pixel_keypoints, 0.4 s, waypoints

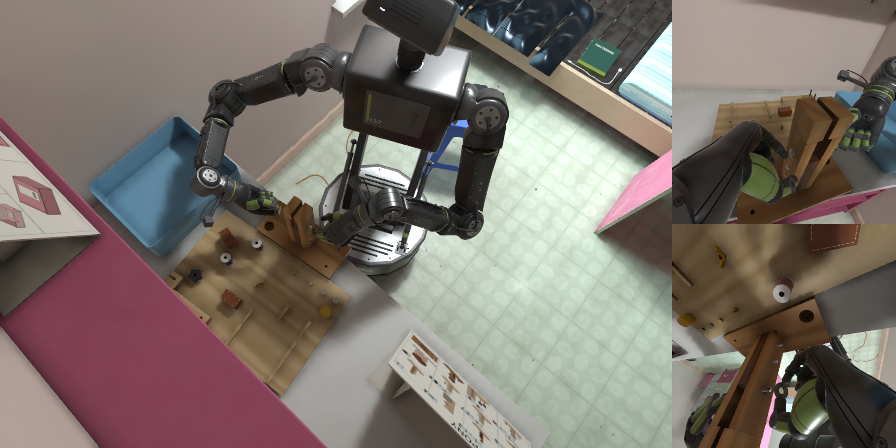R -155 -40 1197, 99 16 -3, -1 24 97, 11, tips 17 26 107, 19 59 108, 7 45 64, -10 42 57, -22 41 52. L -45 2 1173, -55 -9 83, 57 -76 30, 15, tips 15 -25 124, 15 -68 125, 7 -43 74, -10 -40 66, -21 -39 59. Base. Camera 1261, 1 -36 -93

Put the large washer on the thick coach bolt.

R409457510447475506448476498t500502498i501494497m500500500r500500500l500500500 L507506500486495499480505501t500500500i500500500m500500500r500500500l500500499 B500500500
